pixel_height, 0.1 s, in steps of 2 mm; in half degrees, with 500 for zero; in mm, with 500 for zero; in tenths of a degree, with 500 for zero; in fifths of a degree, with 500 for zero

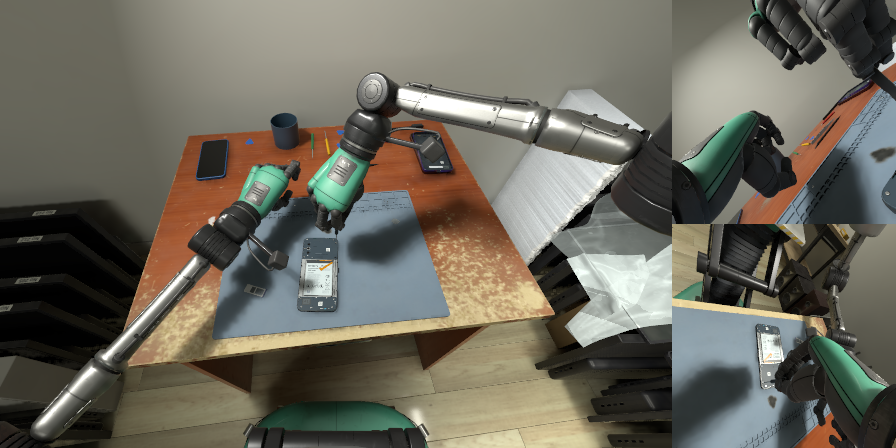R 6 410 313, -4 99 10, -61 6 -79, 0, tips 13 38 125, 21 48 122, 4 54 123, -9 33 67, -19 34 62. L -93 433 434, 26 63 73, -38 76 -52, 10, tips 17 -29 107, 18 -65 108, 6 -43 74, -10 -40 66, -21 -40 60. Base. Head 0 44. Camera 1258, 0 80 60, 100 0 0

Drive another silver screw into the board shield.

R338221424500500500501t498508497i500499500m501495498r500500500l501500500 L292184412500500500499t500500500i500501500m500500500r500500499l500500500 B500500500 E500500
